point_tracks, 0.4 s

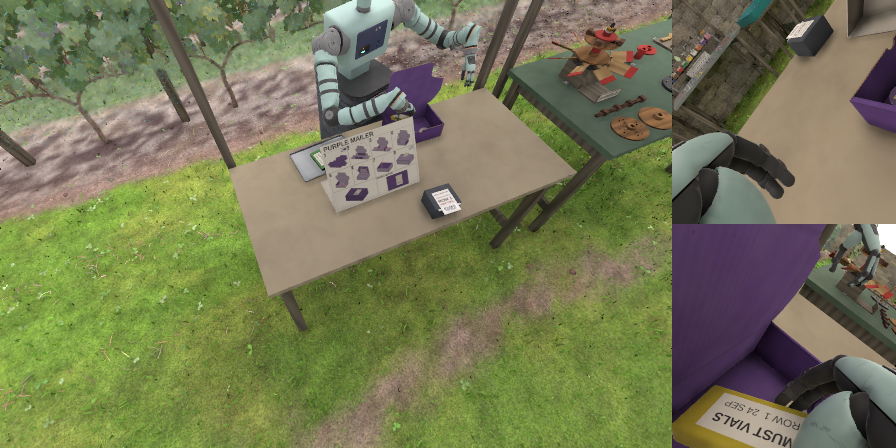R 322 -513 1546, -7 35 93, 91 -36 20, 48, tips 13 9 104, 18 69 105, 3 70 105. L 628 -696 1572, 3 52 85, -16 -84 52, 40, tips 13 -13 104, 18 -65 105, 3 -65 105. Base. Camera 1964, -3 -53 -85
0: (409.1, 98.3, 1.434)
1: (395.9, 118.2, 1.539)
2: (408.1, 114.1, 1.553)
3: (0.013, 0.009, 0.104)
4: (0.018, 0.069, 0.105)
5: (0.003, 0.070, 0.105)
10: (471.7, 56.7, 1.470)
11: (461.4, 76.7, 1.588)
12: (465.9, 84.1, 1.557)
13: (0.013, -0.013, 0.104)
14: (0.018, -0.065, 0.105)
15: (0.003, -0.065, 0.105)
base: (0.000, 0.000, 0.000)

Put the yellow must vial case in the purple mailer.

0: (419.3, 104.2, 1.498)
1: (407.6, 122.5, 1.605)
2: (417.0, 119.5, 1.614)
3: (0.014, 0.020, 0.103)
4: (0.017, 0.061, 0.104)
5: (0.003, 0.066, 0.104)
10: (471.8, 56.6, 1.471)
11: (461.5, 76.6, 1.588)
12: (466.0, 84.1, 1.557)
15: (0.003, -0.066, 0.105)
